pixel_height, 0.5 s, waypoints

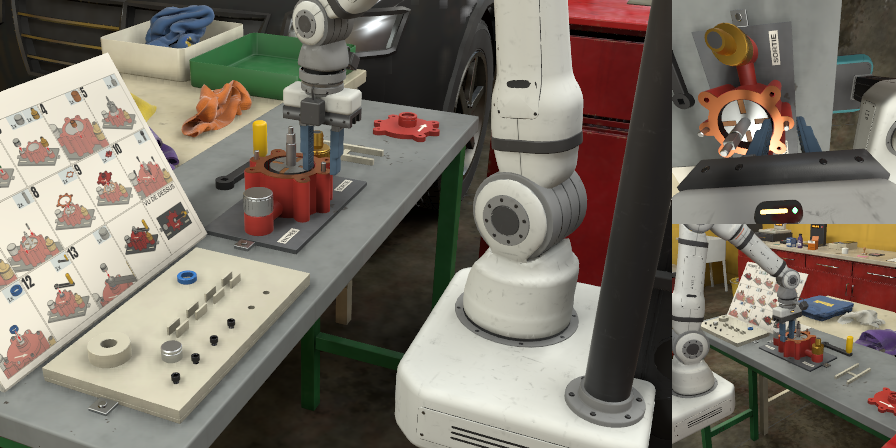R -15 488 1210, 0 100 0, 92 0 -40, 35. Camera 558, 1 44 90, 100 -1 0

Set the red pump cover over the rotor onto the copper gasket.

R338124112500500500515
